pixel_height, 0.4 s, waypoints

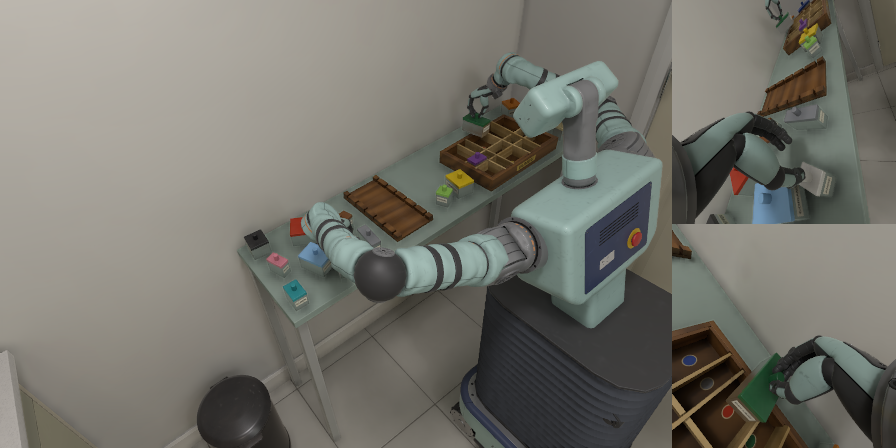R 374 842 1379, 2 100 -3, -72 3 69, 7, tips 13 31 104, 20 51 105, 5 50 104. L -88 878 856, 0 100 1, -25 0 -97, 35, tips 13 -16 104, 20 -63 105, 6 -64 105. Base. Camera 978, -9 68 73, 99 13 0

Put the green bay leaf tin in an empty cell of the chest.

R497111130502513501493t501510496i499494498m500496498 L340248096499500501501t500499500i500500500m500500500 B500500500
